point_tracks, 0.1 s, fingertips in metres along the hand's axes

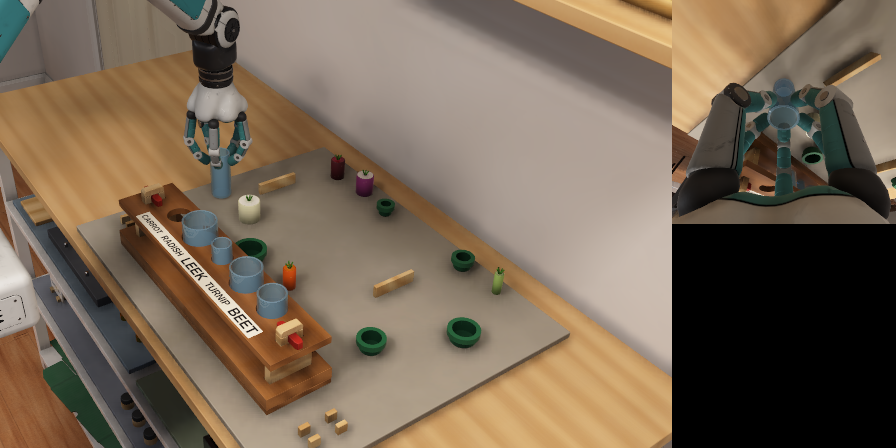R -215 -127 1515, -4 82 58, 56 50 -66, 33, tips 0 -27 146, 26 -8 146, 14 19 147, -13 18 147, -23 -8 147. Base. Camera 1729, 4 -82 -58
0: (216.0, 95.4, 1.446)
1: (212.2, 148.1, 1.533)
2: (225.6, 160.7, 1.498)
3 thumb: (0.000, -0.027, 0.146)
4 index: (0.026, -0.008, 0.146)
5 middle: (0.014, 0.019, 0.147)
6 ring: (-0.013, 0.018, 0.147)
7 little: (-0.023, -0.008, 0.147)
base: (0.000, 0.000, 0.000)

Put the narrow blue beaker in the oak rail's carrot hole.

0: (213.3, 87.5, 1.425)
1: (211.6, 143.2, 1.507)
2: (221.1, 152.0, 1.482)
3 thumb: (0.000, -0.019, 0.143)
4 index: (0.014, -0.004, 0.141)
5 middle: (0.007, 0.010, 0.141)
6 ring: (-0.006, 0.008, 0.140)
7 little: (-0.010, -0.003, 0.140)
